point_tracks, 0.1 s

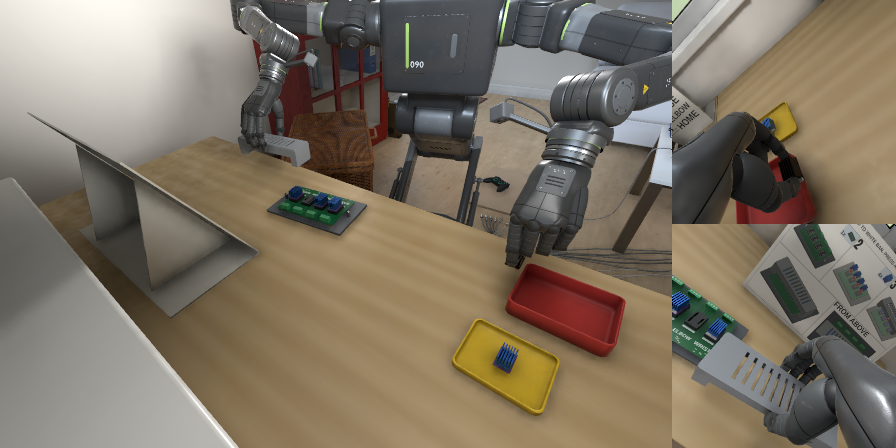R -159 -206 823, 8 79 60, -54 55 -64, 46, tips 15 17 124, 21 77 125, 4 78 125, -12 78 121, -28 74 110. L 269 43 492, 8 79 60, 62 -51 59, 11, tips 15 -29 124, 16 -64 125, 7 -45 63, -10 -43 56, -22 -41 51. Camera 430, -8 -79 -60
0: (260.1, 89.7, 0.750)
1: (279.2, 134.9, 0.844)
2: (261.7, 145.1, 0.801)
3: (0.015, 0.017, 0.124)
4: (0.021, 0.077, 0.125)
5: (0.004, 0.078, 0.125)
6: (-0.012, 0.078, 0.121)
7: (-0.028, 0.074, 0.110)
10: (540.3, 181.6, 0.419)
11: (519.7, 246.3, 0.501)
12: (513.6, 257.9, 0.483)
13: (0.015, -0.029, 0.124)
14: (0.016, -0.064, 0.125)
15: (0.007, -0.045, 0.063)
16: (-0.010, -0.043, 0.056)
17: (-0.022, -0.041, 0.051)

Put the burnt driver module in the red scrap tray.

0: (260.0, 89.4, 0.749)
1: (277.2, 135.8, 0.838)
2: (263.7, 143.6, 0.805)
3: (0.015, 0.054, 0.112)
4: (0.020, 0.057, 0.121)
5: (0.005, 0.066, 0.122)
6: (-0.012, 0.071, 0.120)
10: (571.6, 194.9, 0.405)
11: (544.4, 261.5, 0.483)
12: (540.9, 269.7, 0.471)
13: (0.017, -0.049, 0.117)
14: (0.018, -0.045, 0.118)
15: (0.007, -0.044, 0.063)
17: (-0.021, -0.041, 0.051)
